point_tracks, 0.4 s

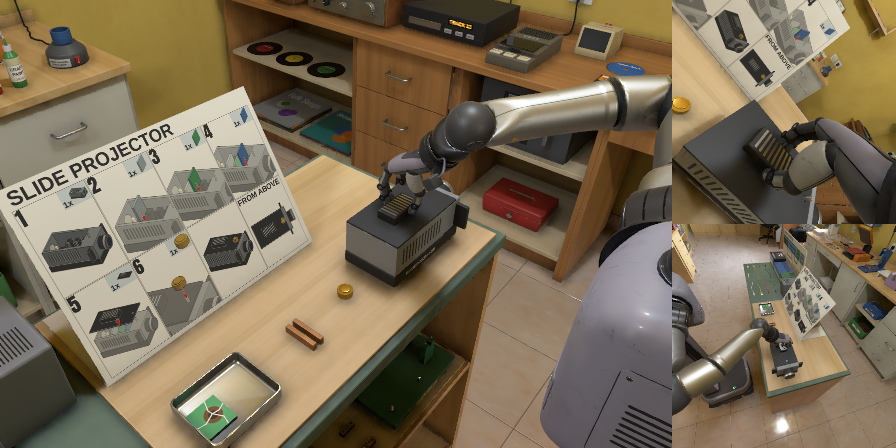R 110 -34 958, 1 78 63, -76 -40 51, 32, tips 13 18 104, 20 63 105, 5 63 105, -8 35 47. Base. Camera 1483, 0 -79 -62
0: (404.9, 140.9, 0.883)
1: (413.1, 208.9, 0.945)
2: (387.7, 197.0, 0.972)
3: (0.013, 0.018, 0.104)
4: (0.020, 0.063, 0.105)
5: (0.005, 0.063, 0.105)
6: (-0.008, 0.035, 0.047)
base: (0.000, 0.000, 0.000)

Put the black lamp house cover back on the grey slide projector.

0: (404.5, 141.3, 0.883)
1: (415.0, 210.3, 0.943)
2: (385.1, 196.4, 0.974)
3: (0.012, 0.013, 0.104)
4: (0.020, 0.068, 0.105)
5: (0.005, 0.068, 0.105)
